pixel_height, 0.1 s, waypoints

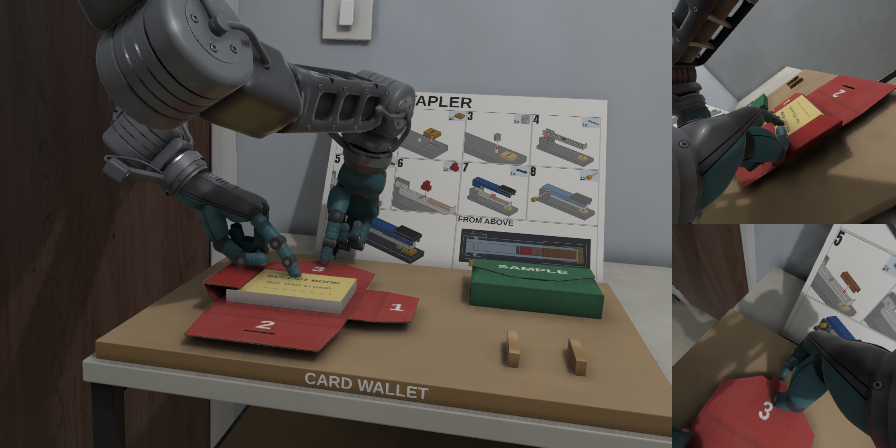R 0 237 903, -28 89 -36, 12 41 90, 15, tips 15 25 124, 16 66 124, 6 44 74, -10 40 66. L -101 240 801, 22 97 -7, -95 23 22, 0, tips 32 -77 95, 29 -115 119, 5 -40 63, -10 -38 59. Base. Camera 276, 1 21 98, 100 -4 0

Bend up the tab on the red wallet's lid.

R327258036499500500501t500500500i499504501m500500500r500499499 L244283027502500504500t500499500i500515506m500500500r500500500 B500500500
